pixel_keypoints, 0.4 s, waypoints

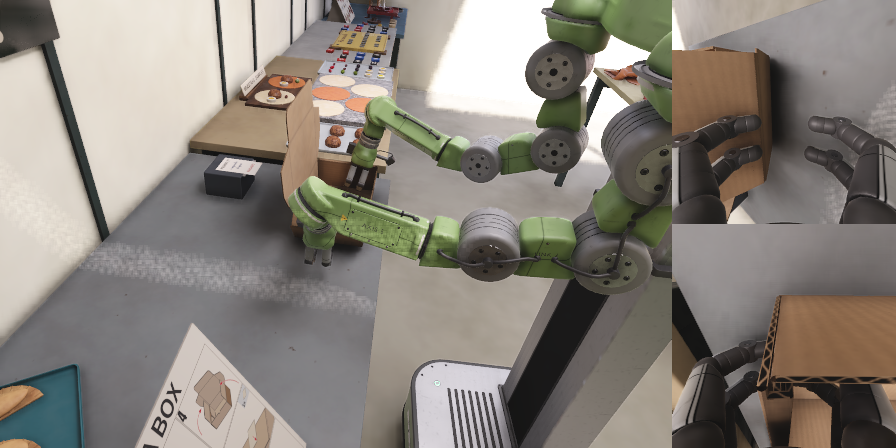R 51 -118 1348, -28 75 60, -14 58 -80, 4, tips 19 -11 130, 18 9 130, -18 8 129, -18 -13 130. L -27 40 1031, 5 31 95, -18 94 -30, 46, tips 19 31 131, 18 -31 131, -18 -31 131, -18 31 131. Base. Camera 697, 7 -81 -58

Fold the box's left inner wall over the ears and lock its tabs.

R528392500516439497515443503t500513490i500481486m500483489r500516491 L490468561492510556496477553t500500500i500503498m500503499r500497499 B500500500
